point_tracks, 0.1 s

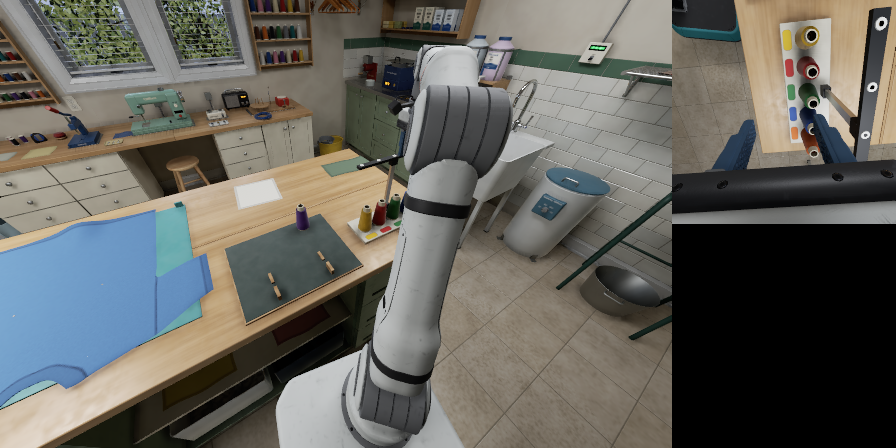R 220 -201 665, 0 73 68, -50 -59 63, 60. Base. Camera 1531, 0 -73 -68
0: (419.5, 112.0, 0.584)
1: (419.1, 160.8, 0.640)
2: (399.9, 150.1, 0.691)
base: (0.000, 0.000, 0.000)

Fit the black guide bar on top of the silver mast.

done
